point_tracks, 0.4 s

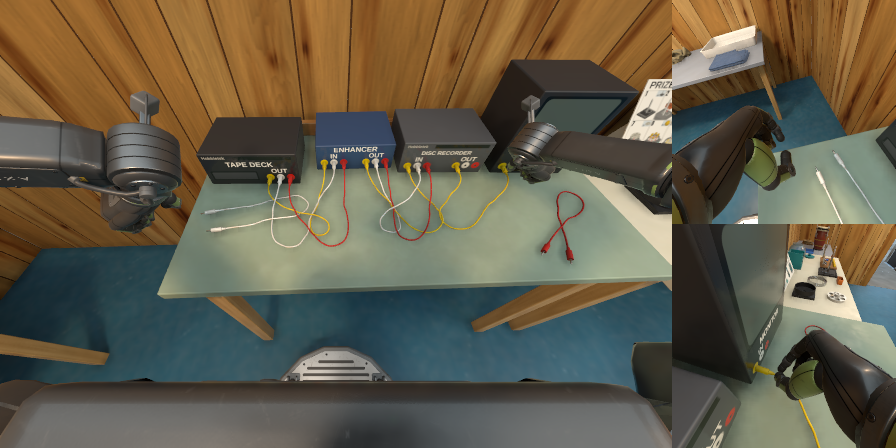R 504 -156 661, 2 9 100, 100 3 -2, 0, tips 16 39 122, 17 53 123, 6 43 72, -10 40 63, -21 40 57. L -338 -30 452, -7 22 97, 98 -15 11, 7, tips 17 -31 106, 18 -63 108, 6 -44 74, -10 -40 66, -22 -39 60. Base. Head 0 54. Camera 1328, 0 -59 -81
0: (551.6, 151.2, 0.541)
1: (509.7, 167.9, 0.661)
2: (516.9, 168.0, 0.660)
3: (0.016, 0.039, 0.122)
4: (0.017, 0.053, 0.123)
5: (0.006, 0.043, 0.072)
6: (-0.010, 0.040, 0.063)
7: (-0.021, 0.040, 0.057)
10: (105.3, 184.1, 0.335)
11: (167.5, 206.7, 0.454)
12: (152.7, 208.7, 0.451)
13: (0.017, -0.031, 0.106)
14: (0.018, -0.063, 0.108)
15: (0.006, -0.044, 0.074)
16: (-0.010, -0.040, 0.066)
17: (-0.022, -0.039, 0.060)
base: (0.000, 0.000, 0.000)
head: (0.001, 0.941)

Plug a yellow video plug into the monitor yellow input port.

0: (541.5, 156.0, 0.572)
1: (502.3, 171.1, 0.692)
2: (511.9, 171.5, 0.691)
3: (0.015, 0.030, 0.124)
4: (0.015, 0.063, 0.125)
5: (0.006, 0.043, 0.074)
6: (-0.010, 0.040, 0.065)
7: (-0.021, 0.040, 0.059)
10: (105.7, 183.9, 0.336)
11: (167.7, 206.6, 0.454)
12: (153.0, 208.6, 0.451)
13: (0.017, -0.032, 0.106)
14: (0.018, -0.063, 0.107)
head: (-0.001, 0.941)
